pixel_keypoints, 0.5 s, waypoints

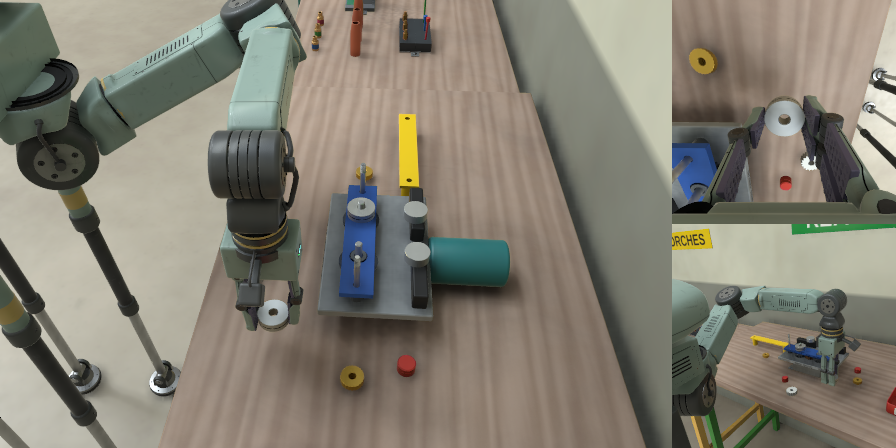R -83 113 718, 2 70 71, -100 -4 6, 41. Base. Camera 670, -1 -71 -71

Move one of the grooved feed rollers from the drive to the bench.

R429585562457667554418665554 B500500500
